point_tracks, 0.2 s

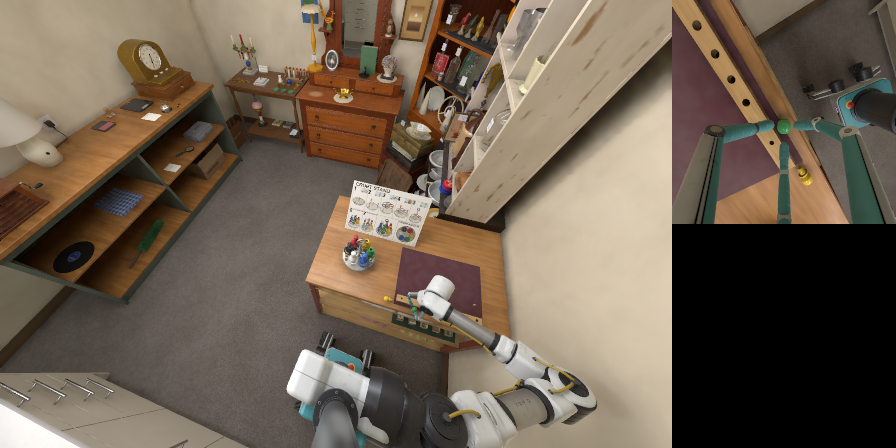R 377 395 1052, 0 55 83, -97 21 -13, 35, tips 0 -24 200, 20 12 199, -20 12 200. Base. Camera 1958, -1 -55 -84
0: (423.7, 300.4, 0.952)
1: (420.7, 305.7, 1.056)
2: (409.9, 308.6, 1.049)
3: (0.000, -0.024, 0.200)
4: (0.020, 0.012, 0.199)
5: (-0.020, 0.012, 0.200)
base: (0.000, 0.000, 0.000)

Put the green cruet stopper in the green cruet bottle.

0: (421.7, 301.7, 0.973)
1: (418.9, 306.7, 1.076)
2: (408.4, 309.6, 1.069)
